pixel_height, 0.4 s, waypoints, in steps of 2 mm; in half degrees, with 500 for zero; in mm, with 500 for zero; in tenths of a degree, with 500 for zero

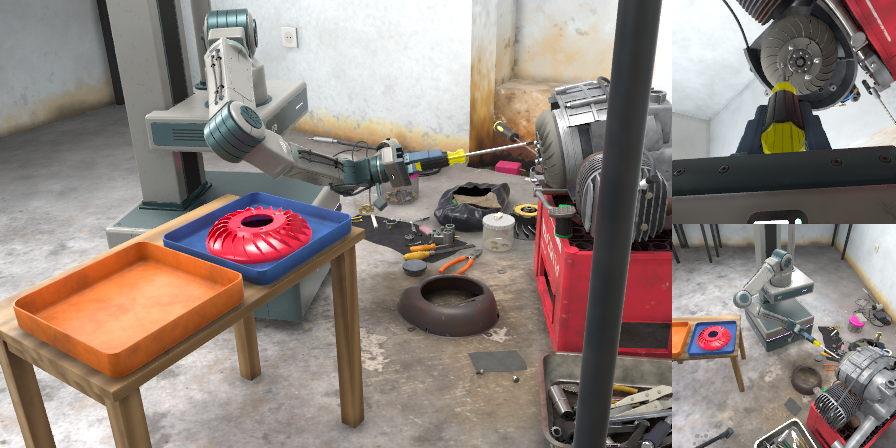R 201 555 1539, 97 -18 -13, 23 77 60, 31. Base. Camera 952, -2 42 91, 100 6 0

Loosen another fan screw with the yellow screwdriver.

R439159198499499500490 B500500500
